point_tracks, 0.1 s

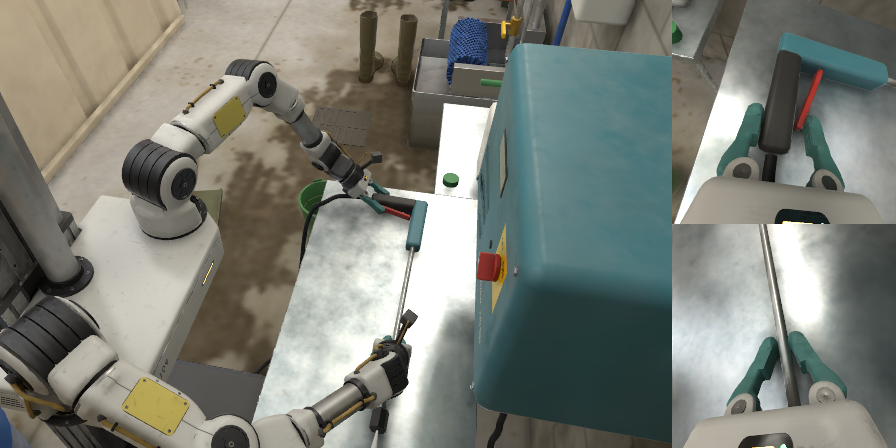R 120 248 1124, 18 -6 98, 97 17 -16, 11. L 118 -60 1415, 75 58 32, -25 70 -67, 44. Camera 1000, 0 -69 -72
0: (388.5, 360.5, 1.006)
1: (385.7, 341.2, 1.127)
2: (400.4, 344.2, 1.122)
10: (346.1, 171.9, 1.377)
11: (378.0, 208.3, 1.393)
12: (382.8, 191.7, 1.437)

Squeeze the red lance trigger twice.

0: (388.2, 363.3, 1.002)
1: (388.1, 344.4, 1.121)
2: (397.7, 346.4, 1.118)
10: (346.4, 173.7, 1.373)
11: (379.0, 208.6, 1.393)
12: (382.8, 194.5, 1.430)
